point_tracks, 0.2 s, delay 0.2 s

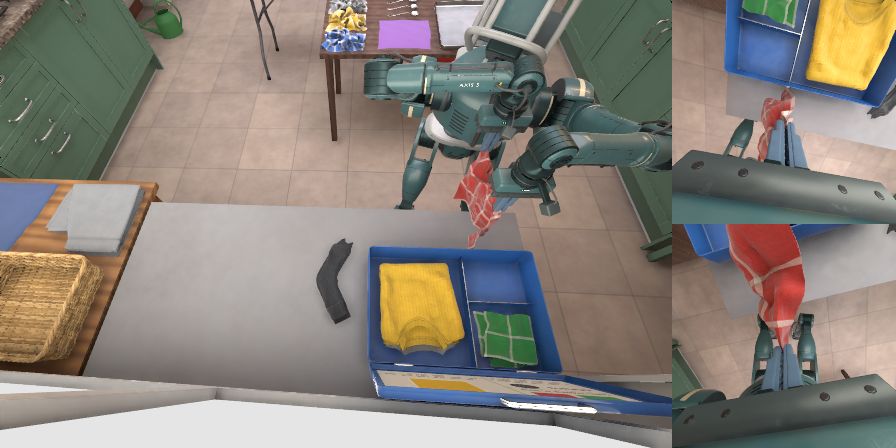R 404 -207 807, 5 46 88, -100 -3 8, 2. L 396 -43 727, 4 45 89, -100 -3 6, 2. Base. Camera 1725, -5 -46 -89
0: (506.1, 109.8, 0.701)
1: (490.3, 145.6, 0.806)
2: (481.8, 145.5, 0.807)
10: (525.4, 175.6, 0.620)
11: (494.6, 204.9, 0.727)
12: (504.0, 205.2, 0.726)
base: (0.000, 0.000, 0.000)

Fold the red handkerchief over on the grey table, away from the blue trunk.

0: (509.2, 103.3, 0.684)
1: (492.2, 140.2, 0.790)
2: (484.3, 140.1, 0.792)
10: (529.3, 170.7, 0.603)
11: (497.7, 201.5, 0.711)
12: (506.4, 201.7, 0.710)
